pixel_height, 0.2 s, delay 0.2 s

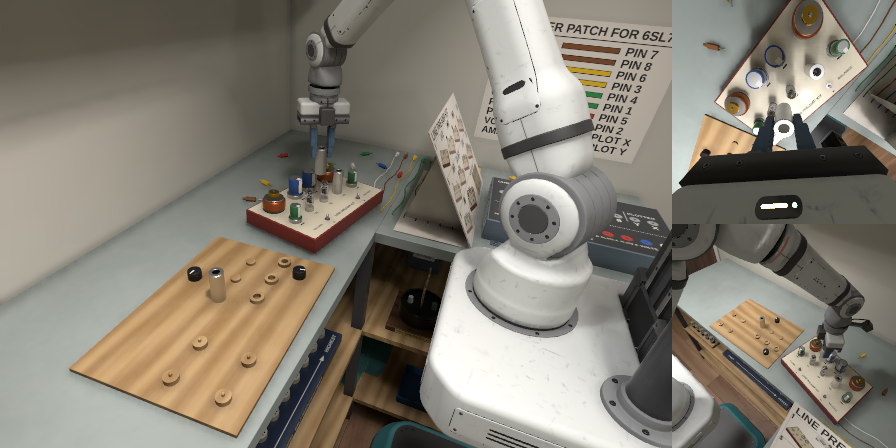R -13 351 894, 0 100 -1, 97 0 26, 26. Base. Camera 537, 3 52 85, 100 -6 0

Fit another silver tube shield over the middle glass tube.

R325154172501501499492 B500500500
